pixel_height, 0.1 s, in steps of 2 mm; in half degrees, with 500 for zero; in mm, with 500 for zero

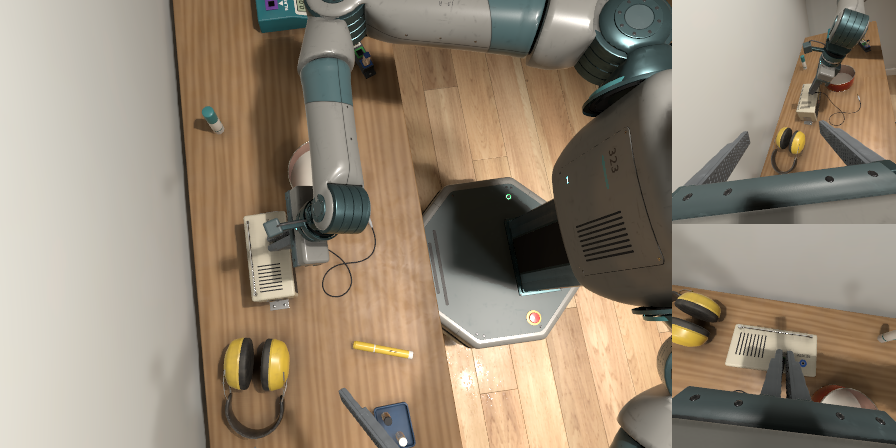R -115 899 131, -48 88 -6, -13 0 99, 7. L -41 672 -154, -52 67 53, 83 26 49, 128. Camera 1806, 0 98 18, 100 0 0

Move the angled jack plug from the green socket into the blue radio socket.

R274241455500500500493 L303428567500500500500
